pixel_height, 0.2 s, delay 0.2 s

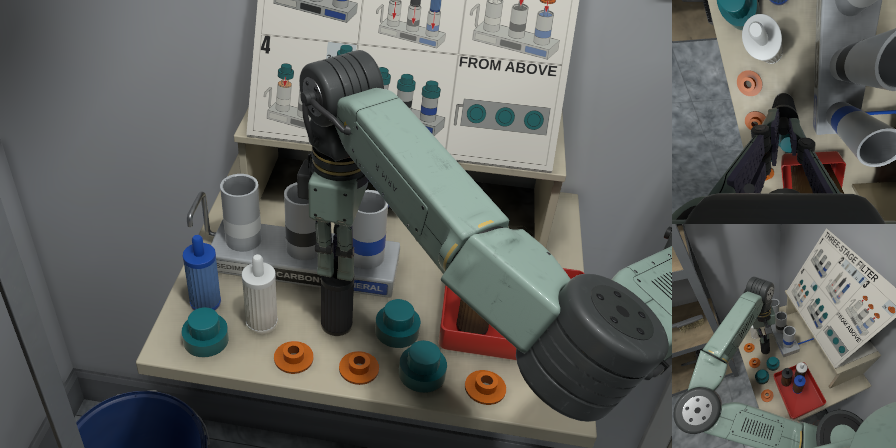R 12 669 718, 0 100 0, 25 0 97, 12. Base. Camera 791, 1 65 76, 100 -1 0

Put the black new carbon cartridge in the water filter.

R337250136500500500497 B500500500
